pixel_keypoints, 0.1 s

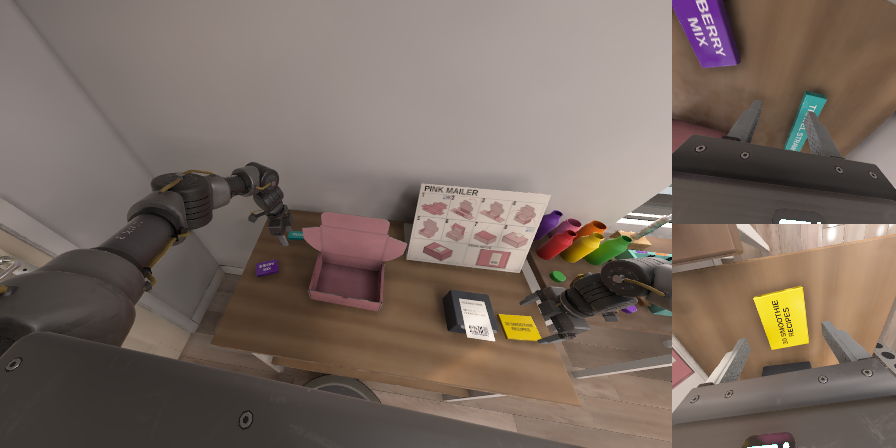R 595 291 672, -9 64 76, -6 76 -65, 99. L -192 47 881, 12 65 75, 6 -76 65, 59. Base. Camera 771, 0 -65 -76

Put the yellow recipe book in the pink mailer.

R731621503686614502707675503 L441485501452505501448529501 B500500500
